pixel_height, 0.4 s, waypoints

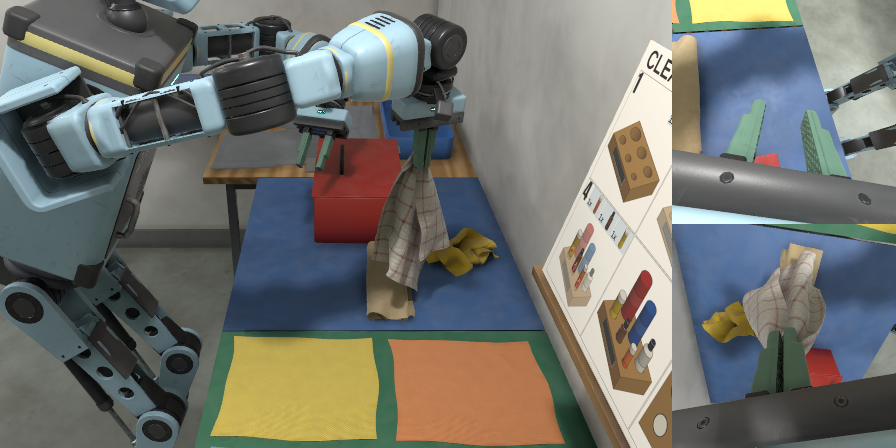R 146 457 1052, -3 99 12, -94 1 -35, 2. L -54 562 1278, -27 68 -68, -93 1 37, 35. Base. Camera 769, 0 48 87, 100 0 0

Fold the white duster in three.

R393131363492477498498 L313163209476479507504 B500500500
